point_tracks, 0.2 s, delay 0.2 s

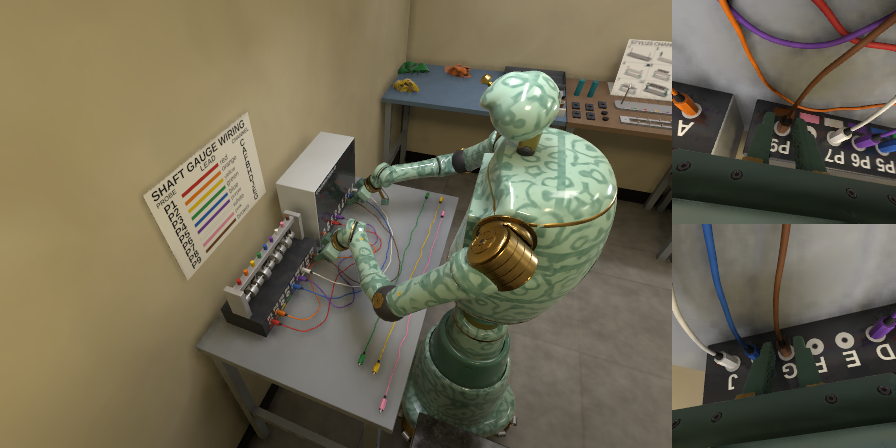R 65 -100 1520, -57 40 72, -39 64 -66, 23. L -58 110 1302, -56 41 72, -39 64 -66, 23. Base. Camera 1014, -5 -73 -68
0: (369.2, 185.3, 1.433)
1: (352.6, 195.9, 1.534)
2: (348.9, 202.1, 1.505)
10: (337.6, 241.6, 1.216)
11: (316.0, 258.4, 1.288)
12: (321.0, 250.0, 1.317)
base: (0.000, 0.000, 0.000)

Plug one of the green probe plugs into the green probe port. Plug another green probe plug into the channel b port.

0: (371.5, 182.5, 1.419)
1: (354.8, 193.3, 1.520)
2: (351.0, 199.5, 1.492)
10: (339.7, 239.2, 1.202)
11: (317.8, 256.5, 1.274)
12: (322.7, 248.0, 1.302)
